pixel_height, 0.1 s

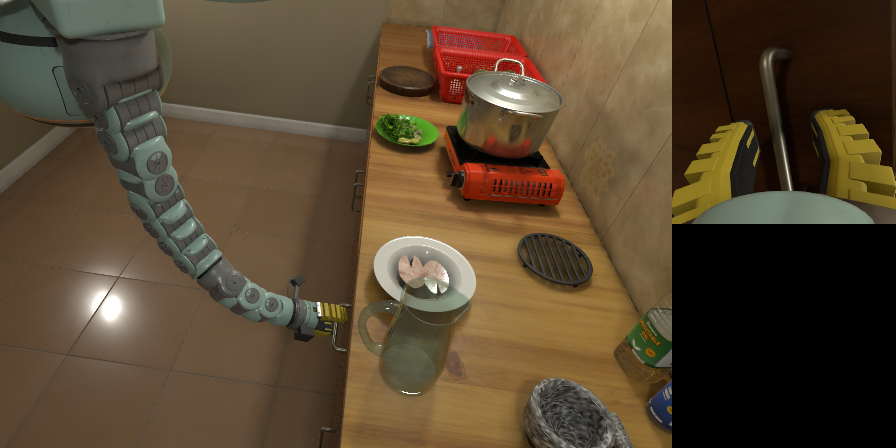R 70 856 635, 87 46 19, 48 -87 -6, 41. Camera 932, 6 65 76, 100 -9 0

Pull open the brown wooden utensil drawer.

R337323069500500501499
